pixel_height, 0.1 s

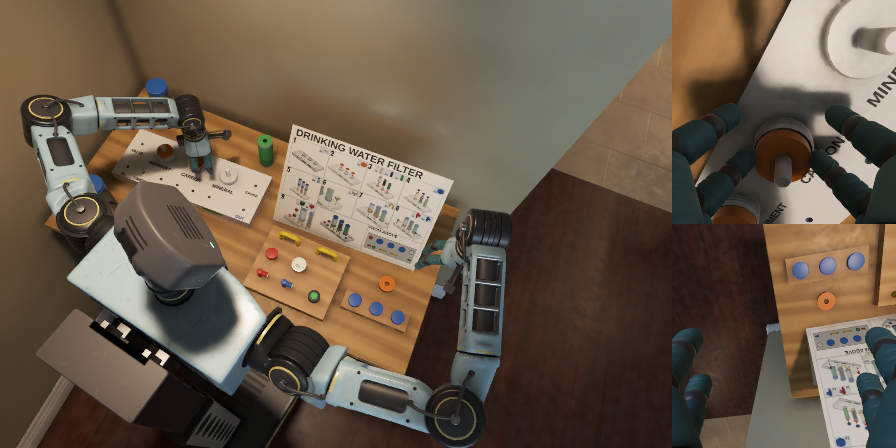R 313 988 349, 0 100 0, -87 0 50, 109, tips 19 -63 131, 19 63 131, -19 63 131, -19 -63 131. L -281 1258 760, -1 100 1, 17 1 -99, 55, tips 19 35 131, 19 -36 131, -19 -28 131, -19 26 130. Base. Camera 1322, 7 91 42, 100 -8 0

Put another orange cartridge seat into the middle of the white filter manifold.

R441272303500469500480t500512500i500489500m500489500r500511500 L202159064500500500503t500502500i500498500m500498500r500502500 B500500500
